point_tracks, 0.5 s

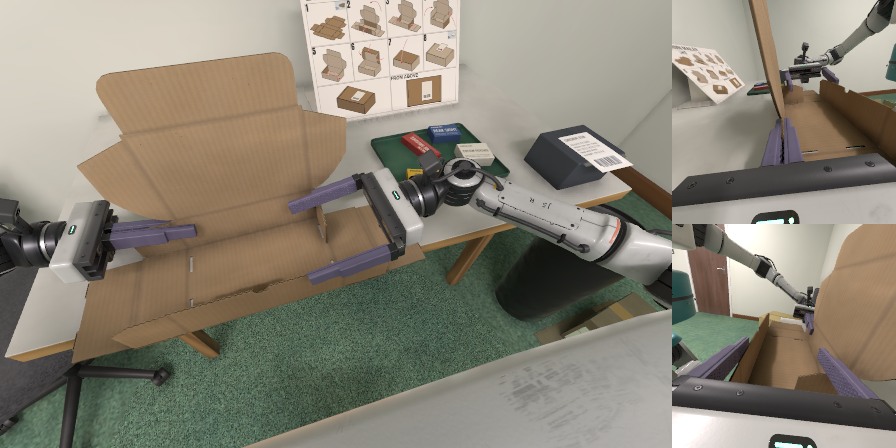R -47 22 441, -94 34 -4, -30 -75 59, 128. L -253 7 485, 94 -12 31, 30 72 -62, 2. Base. Head -16 52. Camera 1238, 0 -62 -79
0: (376.6, 210.9, 0.446)
1: (317.3, 278.1, 0.398)
2: (294.8, 203.5, 0.485)
10: (103.8, 236.6, 0.447)
11: (187.4, 232.1, 0.478)
12: (187.7, 222.5, 0.492)
base: (0.000, 0.000, 0.000)
head: (-0.278, 0.906)

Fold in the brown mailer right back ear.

0: (375.9, 216.9, 0.459)
1: (318.0, 282.0, 0.409)
2: (296.8, 210.3, 0.501)
10: (105.2, 237.0, 0.450)
11: (188.2, 232.6, 0.480)
12: (188.7, 224.1, 0.493)
